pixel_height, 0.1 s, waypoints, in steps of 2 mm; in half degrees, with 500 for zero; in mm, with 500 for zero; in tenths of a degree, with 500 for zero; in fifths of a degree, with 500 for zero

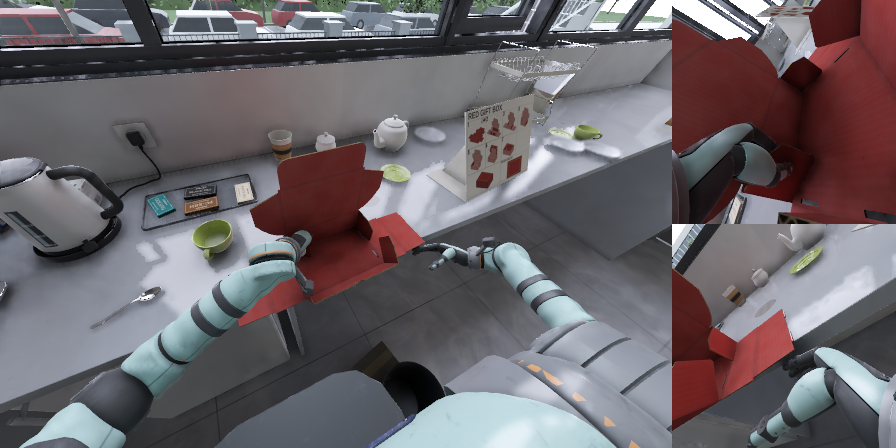R 280 537 363, -94 21 -27, -16 42 89, 80, tips 13 -7 104, 18 86 105, 3 85 105. L -71 493 347, -14 95 29, -40 22 -89, 0, tips 11 -43 101, 13 -52 104, 3 -52 103. Base. Head -25 42. Camera 1381, 3 74 67, 100 -5 0

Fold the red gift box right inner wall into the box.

R421256421500500499499t500499499i500500500m500500500 L300251442499501500500t503485492i503521490m501505499 B501500500 E503499
